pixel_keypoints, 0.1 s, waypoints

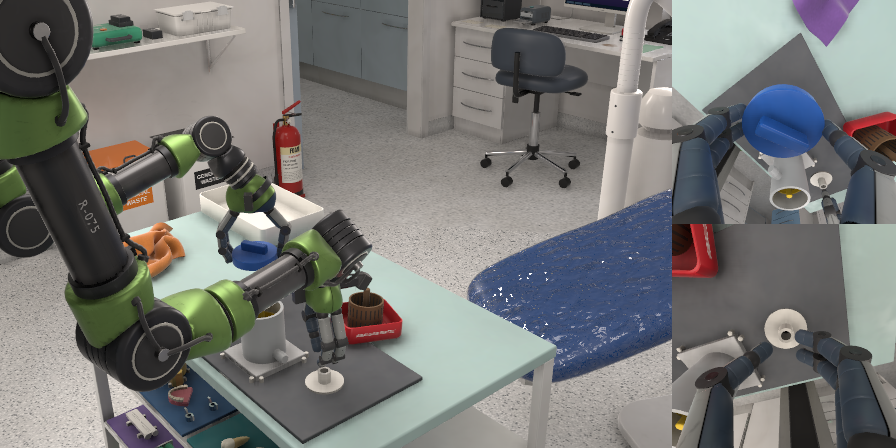R -22 205 1298, 2 91 41, 43 36 -82, 24, tips 0 -21 145, 12 20 146, -12 20 146. L -152 52 1497, 3 91 42, 100 -2 -3, 78, tips 0 48 145, 12 -47 146, -12 -48 147. Base. Camera 1665, -3 -91 -42

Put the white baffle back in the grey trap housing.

R483592502480677502492700499t500500500i500501500m500500500 L414451500441539500397540500t500483499i500514499m500515499 B500500500
